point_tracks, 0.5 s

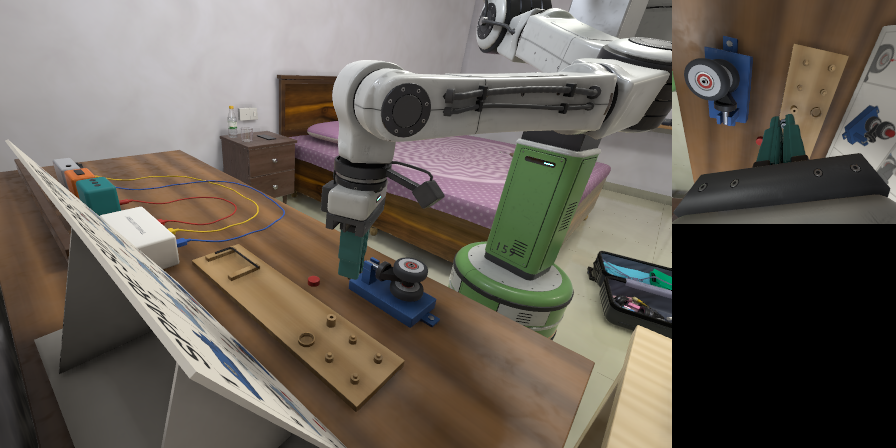R 21 59 480, -8 90 43, -38 37 -85, 7. Camera 370, 7 -90 -44
0: (359.5, 183.8, 0.428)
1: (353.5, 260.3, 0.491)
2: (346.8, 269.5, 0.468)

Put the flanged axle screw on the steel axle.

0: (424.0, 165.7, 0.469)
1: (409.5, 239.1, 0.530)
2: (409.2, 245.1, 0.512)
